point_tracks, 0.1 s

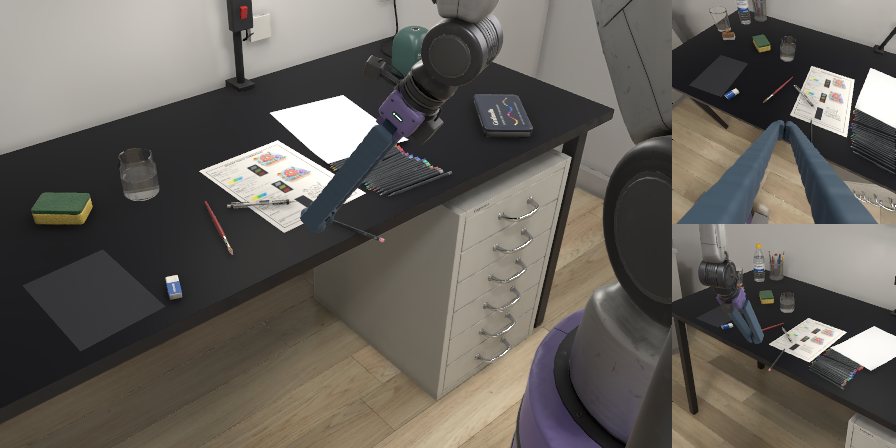R -27 -19 1199, -46 52 72, 53 -48 69, 0. Camera 765, 0 -82 -58
0: (353.1, 172.0, 1.112)
1: (316.1, 214.6, 1.192)
2: (322.5, 209.1, 1.206)

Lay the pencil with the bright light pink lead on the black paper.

0: (353.5, 172.4, 1.112)
1: (312.7, 218.4, 1.183)
2: (326.8, 206.2, 1.214)
